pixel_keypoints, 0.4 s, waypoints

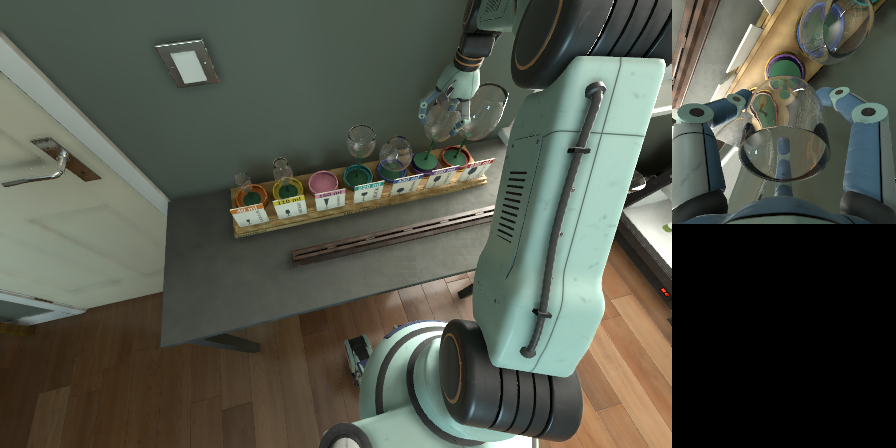R 288 -280 725, 1 48 88, -40 -80 44, 78, tips 0 -46 147, 42 23 147, -41 23 147. Base. Head -14 62. Camera 717, 0 -47 -88

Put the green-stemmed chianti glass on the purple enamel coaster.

R623281503614359507596329498t500513498i485489497m515491497 B500500500 E501500
